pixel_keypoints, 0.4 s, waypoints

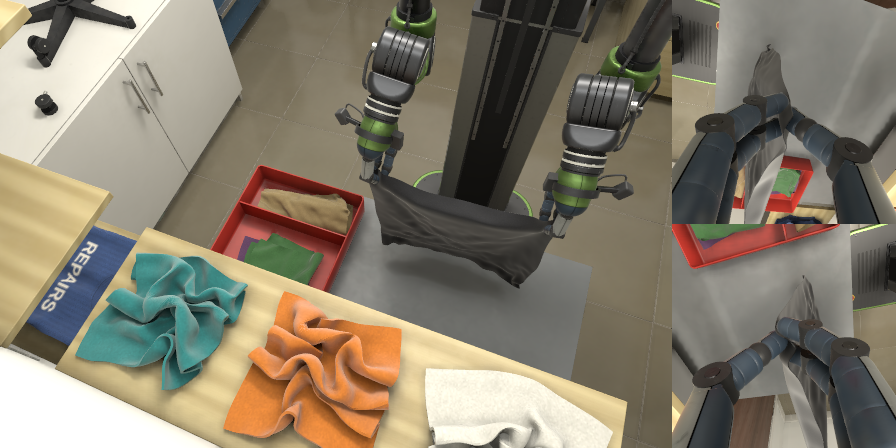R 76 -93 953, 5 53 85, 52 -74 43, 0, tips 0 -6 146, 12 3 148, -12 4 148. L 372 3 876, 6 53 85, -23 83 -50, 0, tips 0 5 147, 12 -5 148, -12 -5 148. Base. Camera 1183, -8 -48 -88

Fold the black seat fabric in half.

R543347501539420501544409501t500511495i500490496m500489495 L739425502715496501715482501t500488494i500511495m500510495 B504500501
